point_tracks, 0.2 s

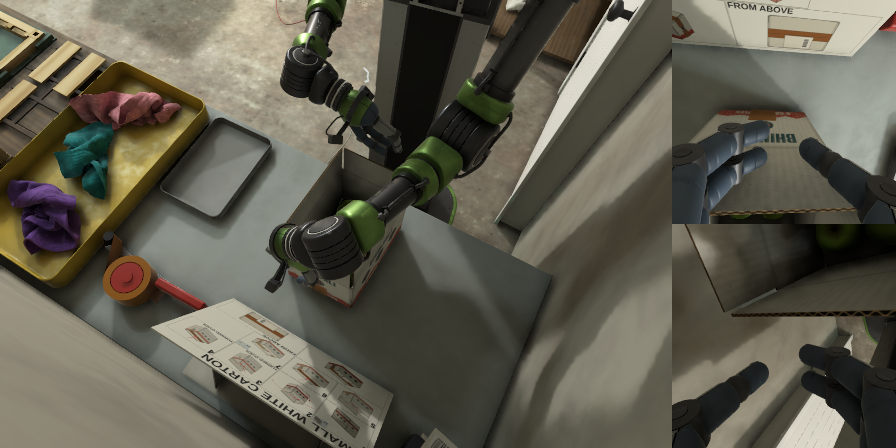R 112 -164 981, 63 52 58, -56 -21 80, 24, tips 0 -21 145, 12 20 147, -12 20 147. L -79 87 903, -7 39 92, -85 -51 16, 23, tips 0 21 145, 12 -20 147, -12 -20 147. Base. Camera 1062, -1 -44 -90
0: (354.0, 107.0, 0.912)
1: (395.5, 145.8, 0.964)
2: (381.8, 144.1, 0.999)
3: (0.000, -0.021, 0.145)
4: (0.012, 0.020, 0.147)
5: (-0.012, 0.020, 0.147)
10: (292.9, 246.2, 0.793)
11: (284.6, 262.0, 0.907)
12: (303.4, 273.7, 0.900)
13: (0.000, 0.021, 0.145)
14: (0.012, -0.020, 0.147)
15: (-0.012, -0.020, 0.147)
base: (0.000, 0.000, 0.000)

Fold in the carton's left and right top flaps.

0: (355.0, 110.7, 0.940)
1: (395.0, 151.9, 0.982)
2: (380.8, 153.1, 1.017)
4: (0.012, 0.020, 0.146)
5: (-0.012, 0.021, 0.147)
10: (292.9, 246.1, 0.793)
11: (284.6, 261.9, 0.907)
12: (303.3, 273.7, 0.900)
14: (0.012, -0.019, 0.146)
